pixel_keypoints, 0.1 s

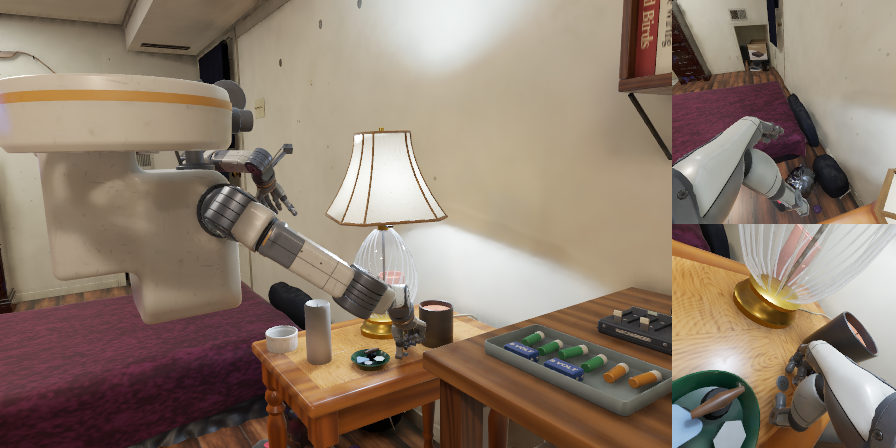R 180 345 1217, 5 99 16, 41 -17 90, 19, tips 17 23 107, 17 70 107, 6 43 74, -10 40 66, -22 39 59. L -156 -42 1419, 50 76 42, 52 12 -84, 96, tips 15 12 123, 21 -106 124, 4 -106 125, -13 -107 122, -28 -104 102. Camera 1086, -3 -99 -15

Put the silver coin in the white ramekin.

R565629500564697503568690497t500500500i500500500m500500501r500500500l500500500
